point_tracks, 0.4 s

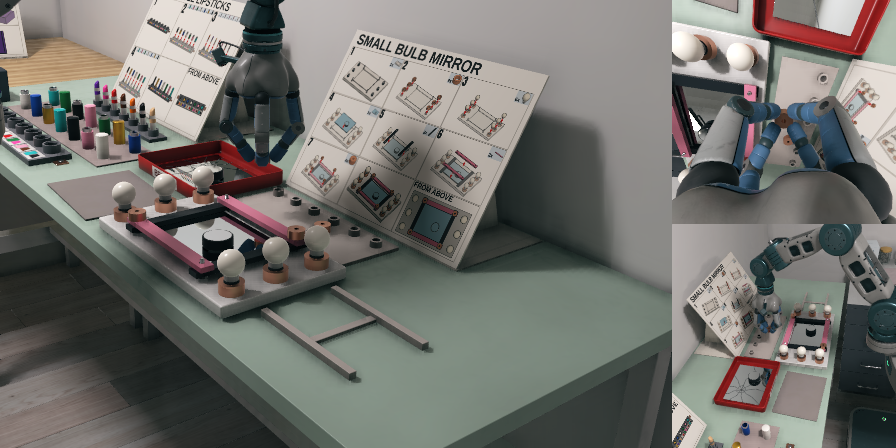R -116 -114 1290, -4 92 39, 100 1 8, 20, tips 0 -20 157, 19 0 157, 0 20 157, -20 0 157. Camera 501, 4 -92 -38
0: (261.6, 74.8, 1.244)
1: (248.6, 150.4, 1.289)
2: (274.3, 150.7, 1.292)
3: (0.000, -0.020, 0.157)
4: (0.019, 0.000, 0.157)
5: (0.000, 0.020, 0.157)
6: (-0.020, 0.000, 0.157)

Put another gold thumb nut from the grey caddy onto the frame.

0: (234.8, 77.7, 1.221)
1: (229.2, 156.6, 1.257)
2: (240.4, 153.0, 1.277)
3: (0.000, -0.012, 0.153)
4: (0.008, 0.000, 0.151)
5: (0.000, 0.008, 0.151)
6: (-0.008, 0.000, 0.152)
